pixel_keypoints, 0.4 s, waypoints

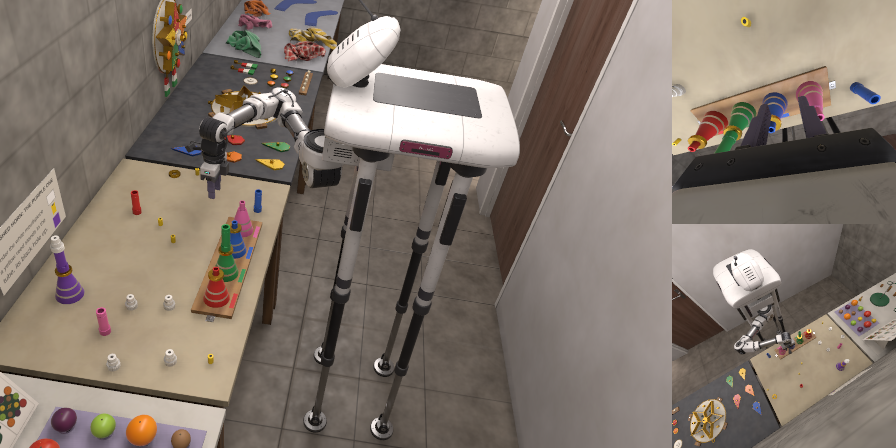R -391 -108 1773, -12 77 63, 18 -61 77, 40. Base. Camera 1301, 12 -76 -63

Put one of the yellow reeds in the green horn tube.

R371385572368437570376422568 B500500500
